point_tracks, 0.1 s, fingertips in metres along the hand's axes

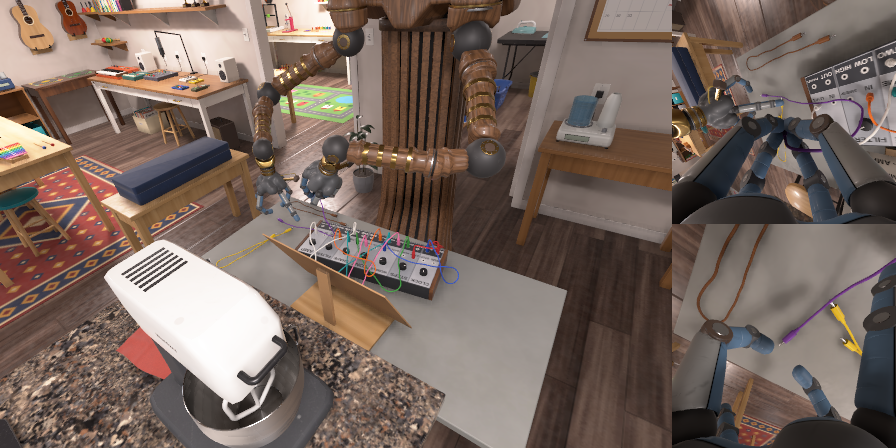R -256 -63 1513, 9 80 59, -71 47 -53, 43, tips 0 -32 163, 144 0 160, 0 31 162, -145 0 159. L -77 -103 1262, -27 41 87, 95 27 17, 5, tips 0 12 178, 10 0 178, 0 -13 179, -14 0 179. Base. Camera 879, -9 -80 -59
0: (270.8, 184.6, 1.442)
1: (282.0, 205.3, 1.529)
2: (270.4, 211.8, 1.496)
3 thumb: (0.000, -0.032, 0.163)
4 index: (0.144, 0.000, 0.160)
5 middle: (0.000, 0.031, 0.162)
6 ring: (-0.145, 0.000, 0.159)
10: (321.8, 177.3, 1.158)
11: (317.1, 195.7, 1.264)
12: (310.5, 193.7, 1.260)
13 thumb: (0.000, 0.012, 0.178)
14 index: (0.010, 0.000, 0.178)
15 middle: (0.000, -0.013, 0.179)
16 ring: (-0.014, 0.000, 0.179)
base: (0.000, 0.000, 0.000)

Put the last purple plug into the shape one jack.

0: (270.9, 186.0, 1.444)
1: (282.0, 206.6, 1.532)
2: (270.6, 213.0, 1.499)
3 thumb: (0.000, -0.029, 0.163)
4 index: (0.147, 0.000, 0.157)
5 middle: (0.000, 0.029, 0.162)
6 ring: (-0.146, 0.000, 0.158)
10: (321.8, 177.4, 1.157)
11: (316.4, 195.6, 1.263)
12: (311.1, 194.0, 1.260)
13 thumb: (-0.001, -0.009, 0.165)
14 index: (-0.020, 0.000, 0.156)
15 middle: (-0.003, 0.018, 0.157)
16 ring: (0.019, 0.000, 0.155)
